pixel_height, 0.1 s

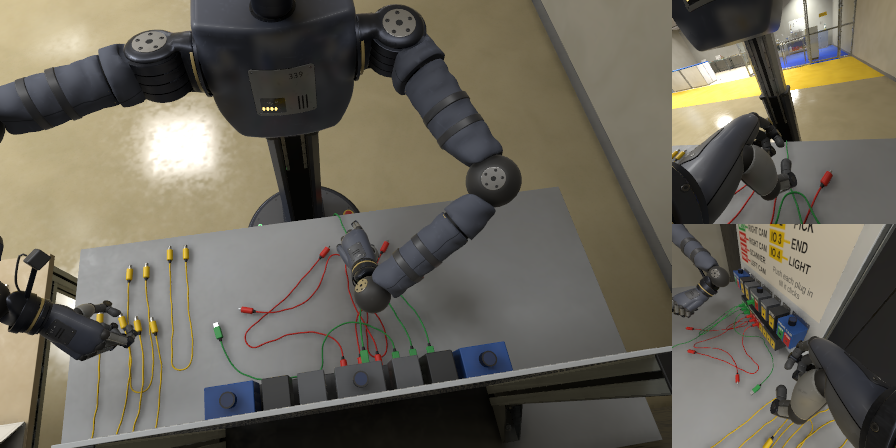R -390 814 163, 32 88 34, 73 0 -68, 14, tips 17 26 106, 18 68 107, 6 43 74, -10 40 66, -22 40 59. L 83 967 386, 25 88 40, 52 22 -82, 10, tips 18 -29 106, 18 -64 108, 6 -43 74, -10 -40 66, -21 -39 60. Base. Camera 1108, 1 91 41, 100 -1 0

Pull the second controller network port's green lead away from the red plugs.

R126319294500500500501t500500500i499501500m500500500r500500500l500500500 L363237131501481498501t500500500i500500500m500500500r500500500l500500499 B500500500
